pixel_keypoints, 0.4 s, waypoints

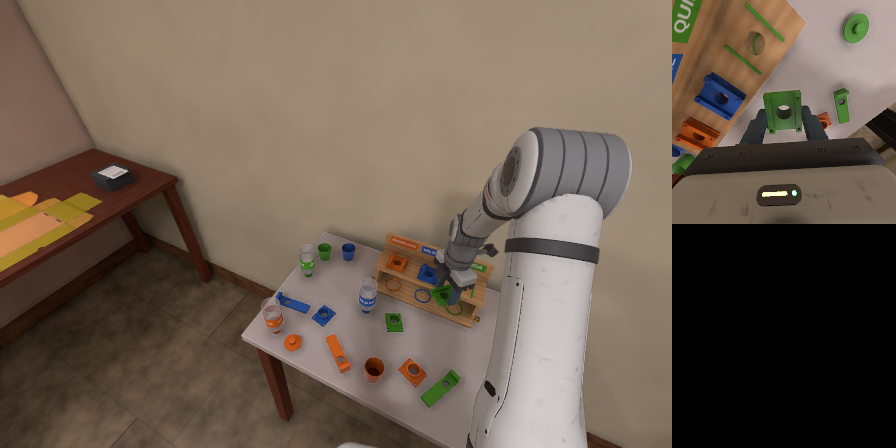R 301 188 836, 0 77 64, 30 61 -74, 49. Base. Camera 856, 0 -76 -65

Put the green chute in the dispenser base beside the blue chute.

R635532514613570503633587524 B500500500
